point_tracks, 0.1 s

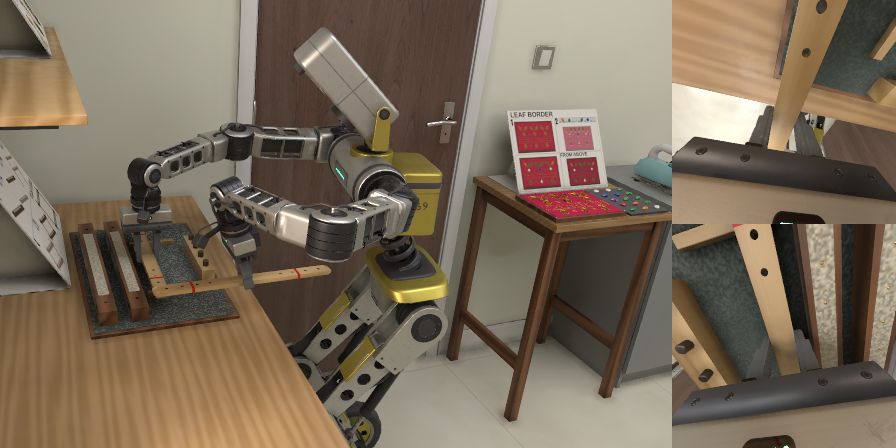R -451 76 1637, -8 92 37, -91 9 -40, 29. L -198 121 1499, 11 88 47, -41 -39 82, 29. Base. Camera 798, 9 -92 -39
0: (145.1, 208.0, 1.592)
1: (156.8, 253.7, 1.647)
2: (135.8, 255.8, 1.627)
10: (235.0, 230.5, 1.443)
11: (241.3, 273.1, 1.520)
12: (248.1, 283.4, 1.479)
base: (0.000, 0.000, 0.000)

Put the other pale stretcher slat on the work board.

0: (147.8, 193.7, 1.589)
1: (153.5, 240.7, 1.638)
2: (144.3, 241.3, 1.630)
10: (235.1, 230.4, 1.443)
11: (242.0, 274.0, 1.515)
12: (247.5, 282.2, 1.483)
